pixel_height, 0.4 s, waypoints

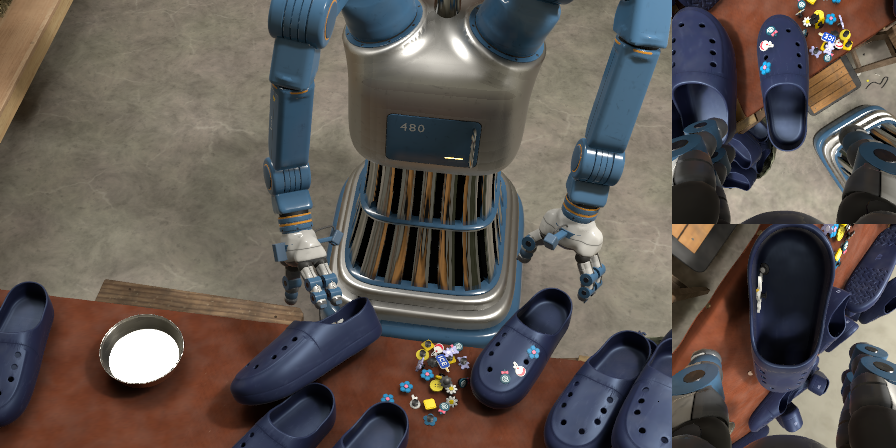R -58 1495 1124, 17 68 -71, 48 -69 -54, 115, tips 0 -71 116, 15 71 118, -15 71 117. L 375 1438 1134, -19 94 -28, -78 3 63, 103, tips 0 64 116, 15 -62 118, -16 -62 118. Camera 1613, 0 76 65, 100 1 0

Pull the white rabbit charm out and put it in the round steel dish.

R308298114501501500500t500503500i500496500m500496500 L557269176500500500501t500500500i500499500m500500500
